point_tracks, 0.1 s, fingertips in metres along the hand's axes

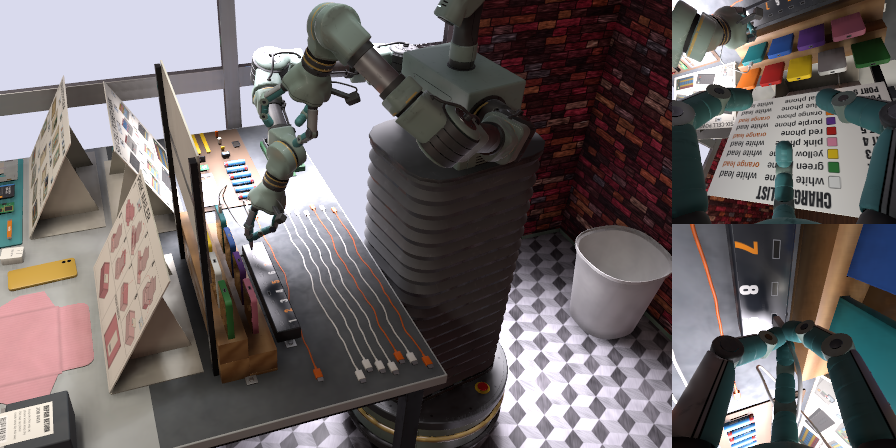R -208 25 1713, -39 79 47, -92 -38 -13, 1, tips 0 -6 146, 10 1 148, -7 6 147. L -93 -187 1350, -38 66 64, 44 74 -50, 62, tips 0 39 141, 34 -19 141, -33 -19 141. Base. Camera 1116, 3 -81 -59
0: (268.3, 194.0, 1.657)
1: (255.5, 234.7, 1.715)
2: (247.7, 231.6, 1.712)
3 thumb: (0.000, -0.006, 0.146)
4 index: (0.010, 0.001, 0.148)
5 middle: (-0.007, 0.006, 0.147)
10: (309.1, 79.2, 1.273)
11: (296.1, 142.2, 1.330)
12: (279.1, 114.3, 1.371)
13 thumb: (0.000, 0.039, 0.141)
14 index: (0.034, -0.019, 0.141)
15 middle: (-0.033, -0.019, 0.141)
base: (0.000, 0.000, 0.000)

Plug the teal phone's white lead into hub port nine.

0: (268.1, 195.8, 1.661)
1: (255.1, 236.1, 1.719)
2: (247.5, 233.0, 1.716)
3 thumb: (0.000, 0.000, 0.143)
4 index: (-0.003, -0.002, 0.141)
5 middle: (0.003, -0.002, 0.141)
10: (308.4, 78.6, 1.275)
11: (295.6, 141.8, 1.331)
12: (278.5, 113.6, 1.373)
14 index: (0.033, -0.019, 0.141)
